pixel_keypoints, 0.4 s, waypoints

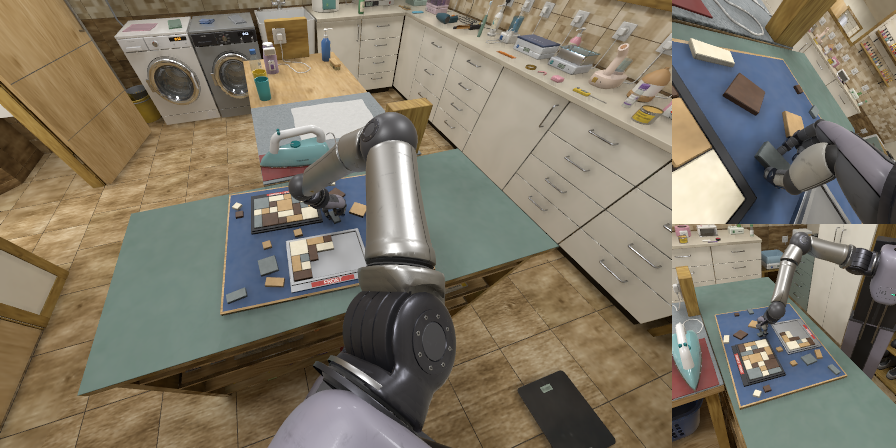R -5 -29 790, 0 61 79, 92 -32 24, 11, tips 13 23 104, 13 56 105, 6 37 57, -8 34 52. Base. Head -57 52. Camera 633, 0 -61 -79

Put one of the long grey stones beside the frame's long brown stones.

R493458410491500423497498420t501509498i501490498m500500496r500500497 B500500500
